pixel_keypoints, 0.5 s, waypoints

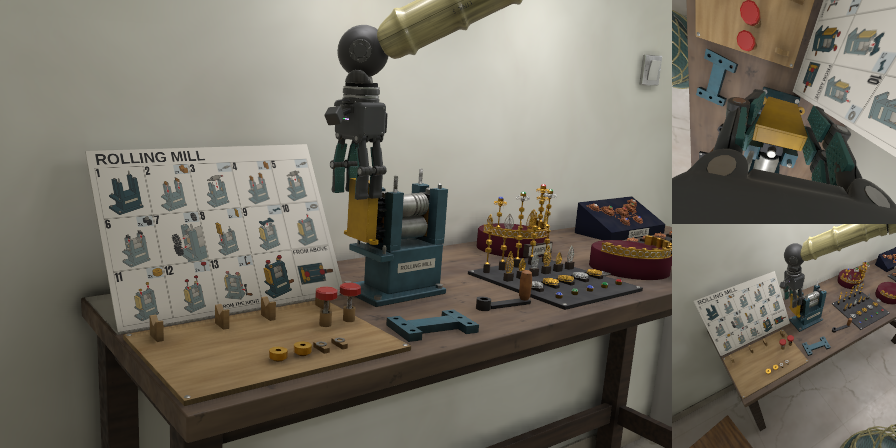R 37 -67 1218, -4 98 22, -56 -20 81, 58. Base. Camera 400, 4 -98 -22

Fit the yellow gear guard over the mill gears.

R528341505536446508514438501 B500500500
